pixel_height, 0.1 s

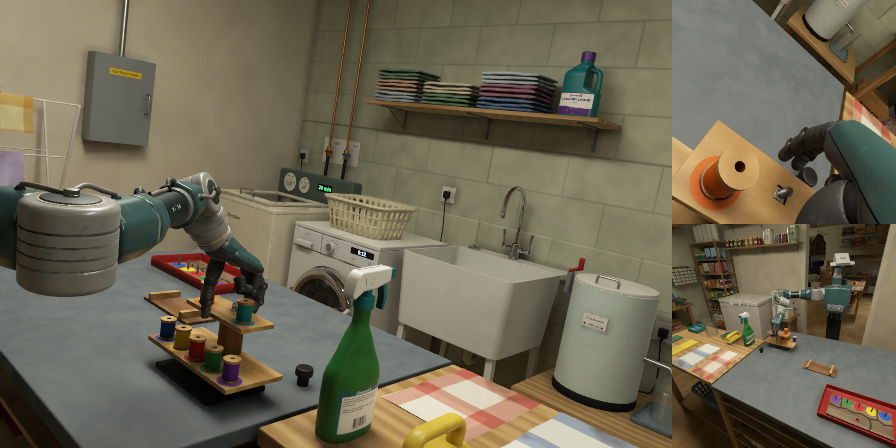R -143 322 979, 3 100 -2, 70 0 71, 81, tips 15 -1 124, 24 95 126, 6 95 125, -10 41 63, -21 39 57. Base. Camera 454, 2 15 99, 99 -15 0

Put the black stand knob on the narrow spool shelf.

R230300144500500500501t500500500i500500500m500500500r500500502l500500502 B500500500
